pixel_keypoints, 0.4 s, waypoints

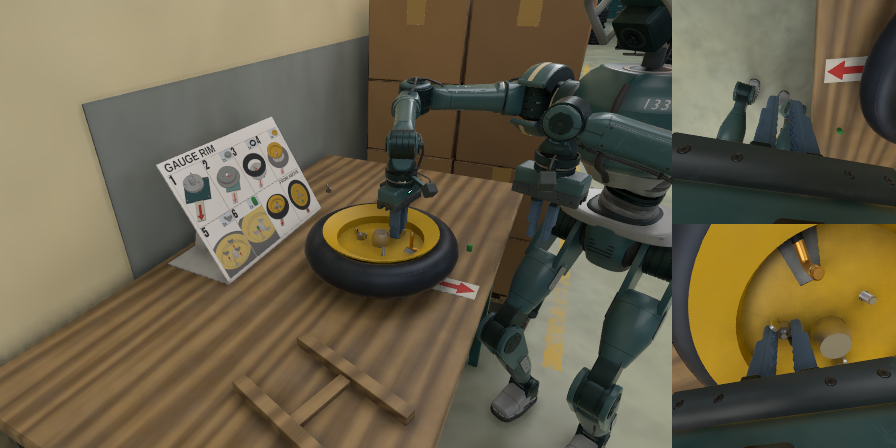R 144 16 1007, 2 88 48, -64 38 -67, 17. L 370 14 791, 2 87 49, -71 -33 62, 14. Base. Camera 584, -2 -88 -48

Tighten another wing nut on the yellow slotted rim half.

R563438500565503504555515496 L715419500
